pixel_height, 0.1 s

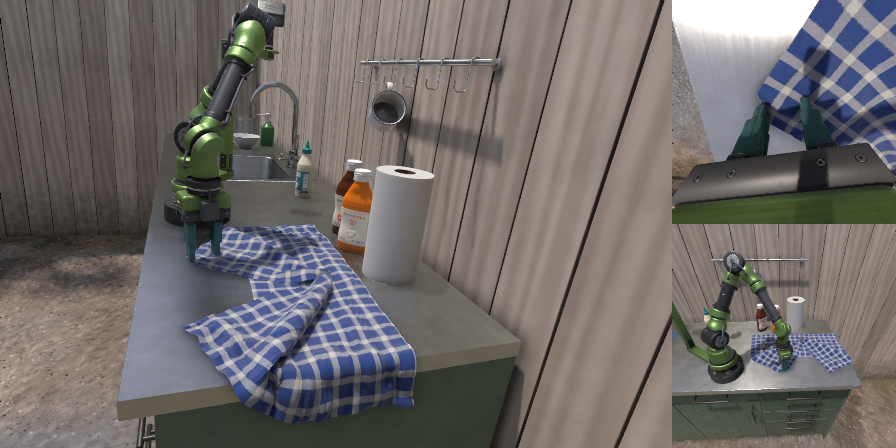R -238 354 787, 0 100 0, 82 0 58, 40. Camera 385, 3 32 95, 99 -11 0

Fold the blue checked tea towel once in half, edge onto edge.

R198255018500500500500
